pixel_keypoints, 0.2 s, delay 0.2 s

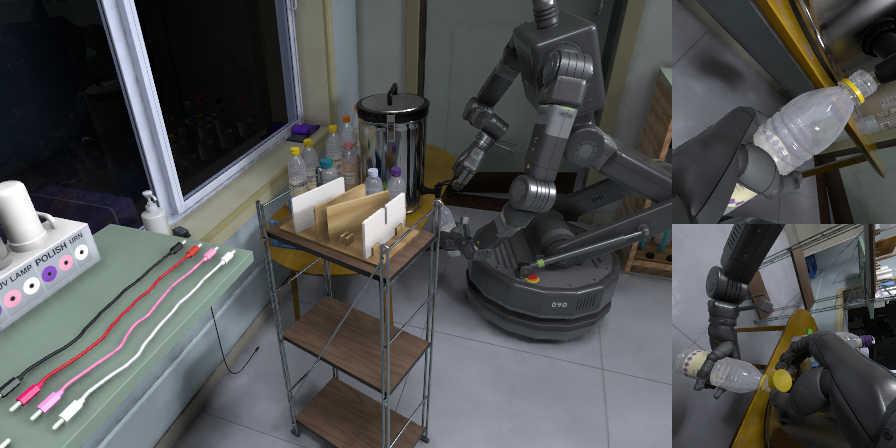R 423 -139 1645, -40 66 63, -42 48 -77, 23, tips 15 28 124, 23 66 125, 6 66 125, -10 43 56, -22 42 51. L 415 8 1761, 27 -44 86, 90 -20 -39, 28, tips 17 -18 124, 24 -72 128, 4 -52 117, -13 -56 119, -28 -88 110. Base. Camera 1278, -6 -86 -51

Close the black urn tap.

R641400500622436497619441503t502518494i499490497m500491497r500500500l501499500 L608524500615501502606503498t500493500i500502500m501503498l502499500
